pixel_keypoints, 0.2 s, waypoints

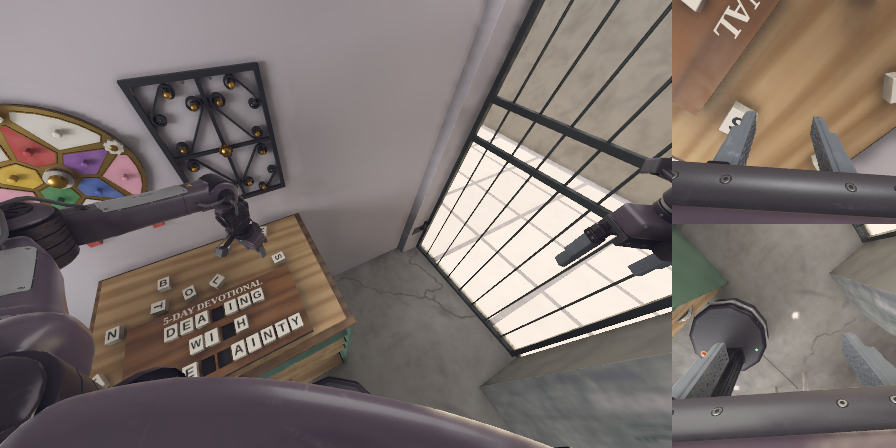R 467 69 394, 0 65 76, 99 12 -10, 110. L -271 88 755, -1 56 83, -89 -39 25, 52. Base. Camera 726, 0 -64 -76

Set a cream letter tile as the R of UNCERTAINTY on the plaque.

R842489500723550500804565500 L408491555411515544430521559
